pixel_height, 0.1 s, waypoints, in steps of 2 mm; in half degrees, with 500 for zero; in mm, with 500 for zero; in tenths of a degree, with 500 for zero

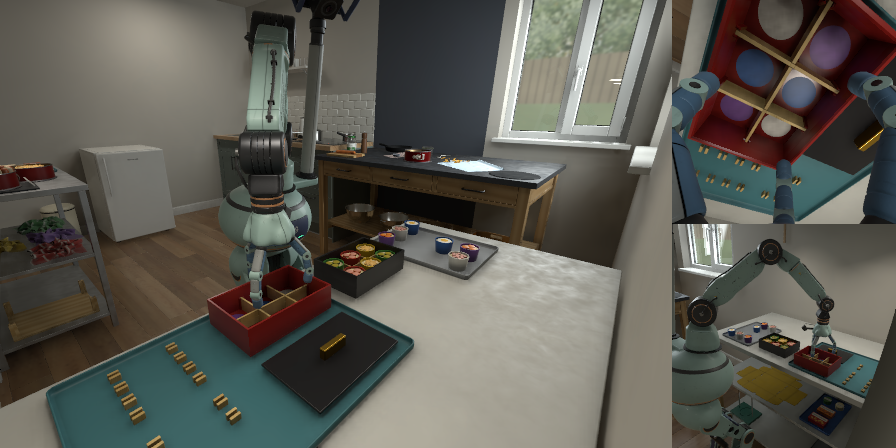R -124 319 571, 0 100 1, 75 0 -67, 122, tips 0 -69 147, 60 34 147, -60 35 147. Base. Camera 1194, 0 33 94, 100 0 0

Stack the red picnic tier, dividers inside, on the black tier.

R275287431500499500501t500500500i500500500m500500500 B500501500
